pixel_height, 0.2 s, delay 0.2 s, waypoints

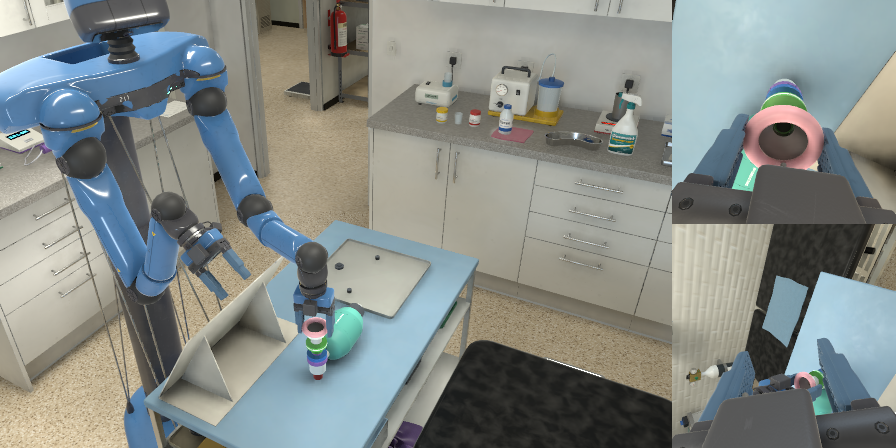R -247 814 1076, 64 64 -42, -74 67 -11, 64. L -75 1048 1188, 0 100 -1, -97 0 23, 68. Base. Camera 1222, -1 52 85, 100 2 0

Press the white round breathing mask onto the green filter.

R233283407500500500500 L315329169501499500490 B500500500
